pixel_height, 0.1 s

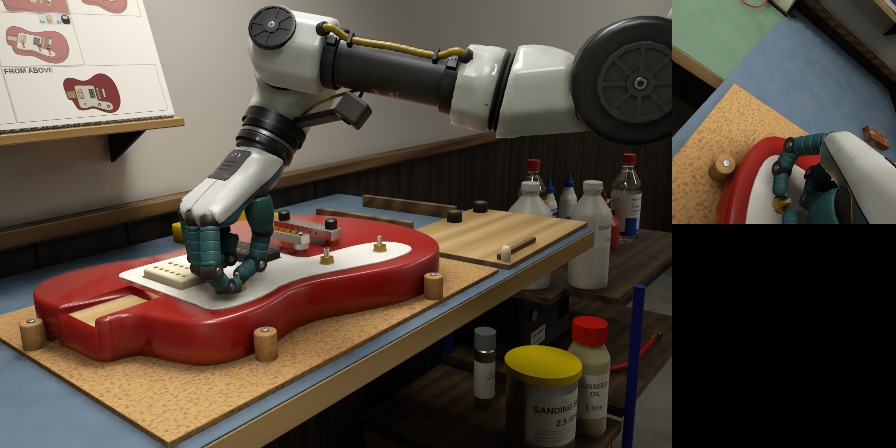R -105 206 585, 1 100 0, -73 0 -68, 0, tips 8 36 106, 27 55 108, 7 44 70, -10 41 62, -22 41 57. Base. Camera 258, -1 24 97, 100 4 0

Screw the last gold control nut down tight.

R235290051500500500500t505505499i496495497m500500499r500500500l500500500 B500500500
